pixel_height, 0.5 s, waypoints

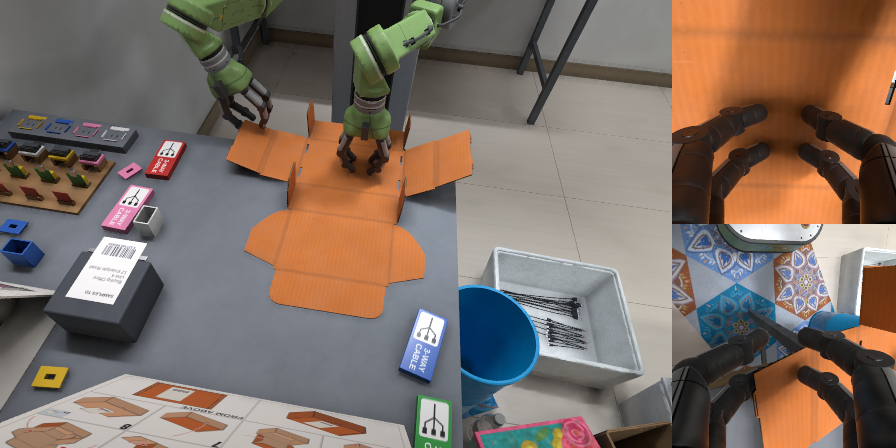R -166 595 770, 40 92 1, 91 -39 -18, 22, tips 19 -19 147, 18 19 147, -18 19 147, -18 -20 147. L 78 617 656, 0 100 -1, 99 0 -15, 26, tips 18 20 147, 18 -21 147, -18 -19 146, -18 20 147. Base. Camera 634, 3 79 62, 100 -3 0

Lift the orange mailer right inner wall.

R278096110501500500501t500500500i500500500m500501500r500504499 L362165006501500500504t500502501i500499502m500499500r500498500 B499501500
